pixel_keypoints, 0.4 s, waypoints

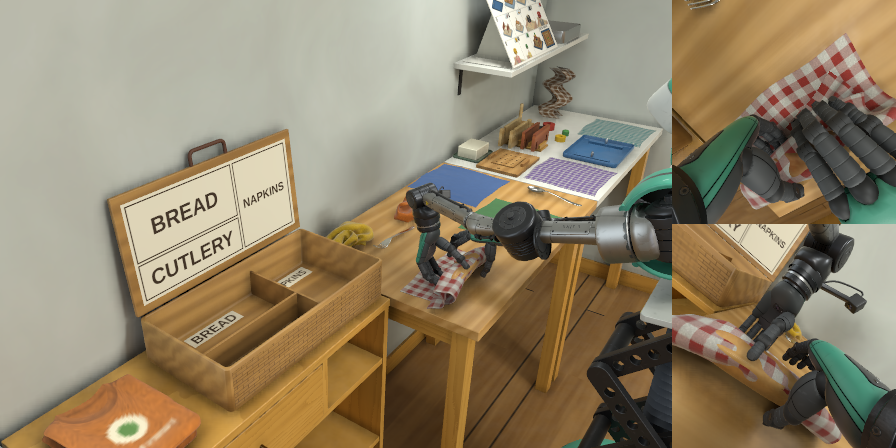R 343 100 1670, -32 75 58, -81 -53 25, 83, tips 15 -3 124, 21 96 125, 4 96 125, -13 96 122, -28 97 106. L 300 127 1632, 65 74 -15, 47 -55 -69, 58, tips 16 -2 124, 21 -76 126, 4 -74 125, -13 -70 122, -28 -70 109. Base. Camera 1712, 0 -89 -46

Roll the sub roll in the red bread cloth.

R650505500643569501616542499t500510500i500490500m500491500r500491500l500491504 L584521500623563503609582497t499489501i501506500m500501500r500502499l500499500 B500500500
